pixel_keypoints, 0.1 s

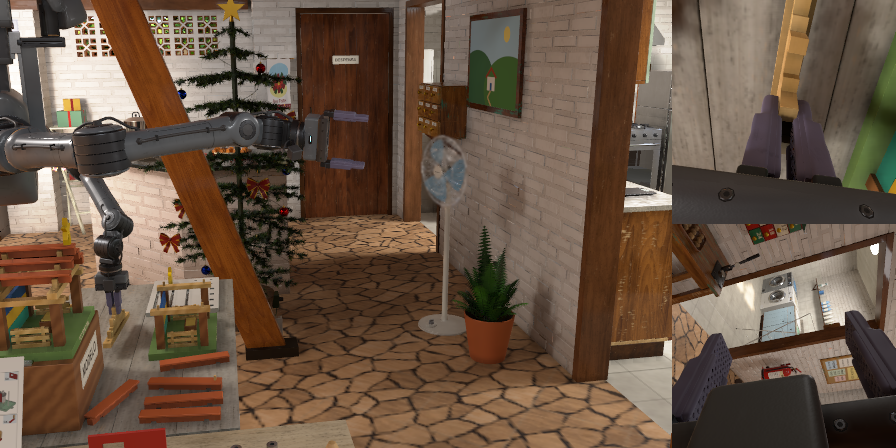R 54 -179 1478, 99 11 -9, 7 -93 -36, 94. L -702 272 2155, 2 97 25, 100 -3 7, 12. Base. Camera 1692, -1 -97 -25

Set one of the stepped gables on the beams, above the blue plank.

R470369500 L279552494286607494280606495 B500500500
